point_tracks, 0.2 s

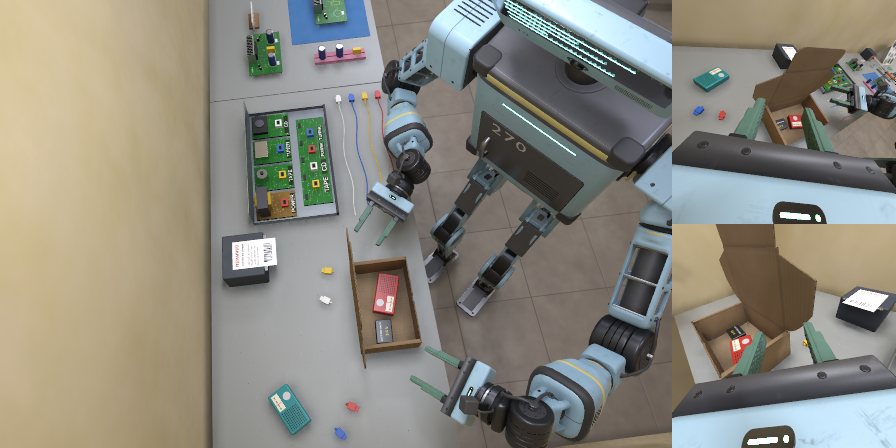R 82 26 1181, -55 83 -11, -83 -54 11, 53. L 172 276 920, -71 -28 64, 48 -86 16, 52. Base. Camera 1222, -4 -41 -91
0: (393.8, 194.0, 1.195)
1: (380.3, 241.4, 1.177)
2: (355.6, 225.3, 1.186)
10: (479.8, 396.9, 0.844)
11: (431.9, 348.4, 0.926)
12: (415.2, 382.1, 0.915)
base: (0.000, 0.000, 0.000)

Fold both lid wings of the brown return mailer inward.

0: (391.8, 190.4, 1.170)
1: (377.5, 239.1, 1.166)
2: (352.8, 223.0, 1.178)
10: (457.2, 401.3, 0.878)
11: (415.2, 354.7, 0.967)
12: (397.3, 386.0, 0.952)
